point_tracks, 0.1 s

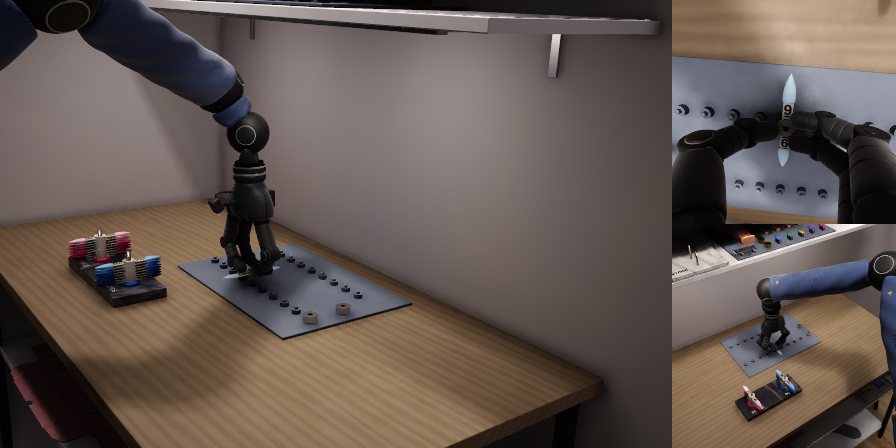R -157 92 1413, 1 97 24, -60 -19 78, 10, tips 0 -17 158, 15 16 160, -15 16 160. Base. Camera 534, 3 -96 -29
0: (249.8, 209.5, 1.384)
1: (256.0, 273.5, 1.402)
2: (247.8, 269.7, 1.425)
3: (0.000, -0.017, 0.158)
4: (0.015, 0.016, 0.160)
5: (-0.015, 0.016, 0.160)
base: (0.000, 0.000, 0.000)

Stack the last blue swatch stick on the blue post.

0: (238.0, 199.9, 1.374)
1: (243.0, 263.8, 1.395)
2: (237.6, 261.4, 1.411)
3: (0.000, -0.014, 0.157)
4: (0.015, 0.013, 0.159)
5: (-0.015, 0.013, 0.159)
